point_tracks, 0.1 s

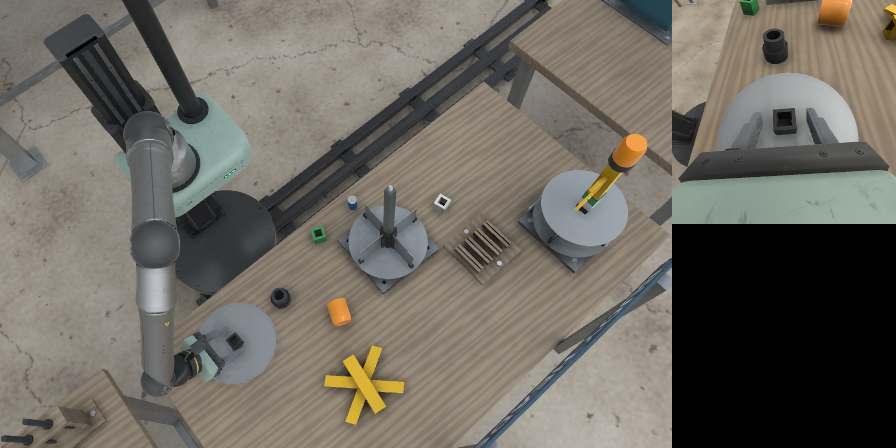R -271 305 1461, 63 -25 74, 66 68 -33, 62. Base. Camera 2178, -7 -39 -92
0: (193.4, 359.8, 1.373)
1: (221.5, 328.5, 1.475)
2: (240.3, 351.9, 1.448)
base: (0.000, 0.000, 0.000)

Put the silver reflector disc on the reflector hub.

0: (197.1, 358.7, 1.384)
1: (224.8, 327.8, 1.486)
2: (243.5, 351.0, 1.459)
